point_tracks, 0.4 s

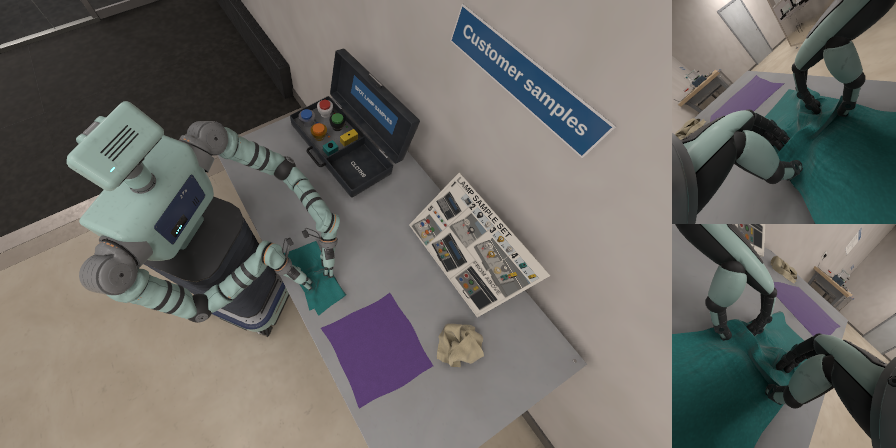R -115 207 1227, 18 33 93, 70 61 -36, 26, tips 13 22 103, 17 57 105, 4 64 105. L -43 170 1245, -16 51 84, -28 -84 46, 24, tips 13 -22 104, 18 -57 105, 4 -61 104. Base. Camera 1207, -2 -44 -90
0: (294.7, 272.3, 1.116)
1: (300.1, 274.3, 1.236)
2: (308.4, 282.6, 1.219)
3: (0.013, 0.022, 0.103)
4: (0.017, 0.057, 0.105)
5: (0.004, 0.064, 0.105)
10: (328.3, 254.1, 1.143)
11: (322.2, 262.5, 1.255)
12: (325.2, 273.0, 1.235)
13: (0.013, -0.022, 0.104)
14: (0.018, -0.057, 0.105)
15: (0.004, -0.061, 0.104)
base: (0.000, 0.000, 0.000)

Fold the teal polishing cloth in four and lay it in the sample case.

0: (294.3, 271.6, 1.108)
1: (299.7, 273.6, 1.227)
2: (308.1, 282.1, 1.211)
3: (0.013, 0.020, 0.104)
4: (0.017, 0.057, 0.104)
5: (0.004, 0.063, 0.106)
10: (328.4, 253.1, 1.136)
11: (322.2, 261.7, 1.247)
12: (325.2, 272.2, 1.227)
15: (0.004, -0.058, 0.105)
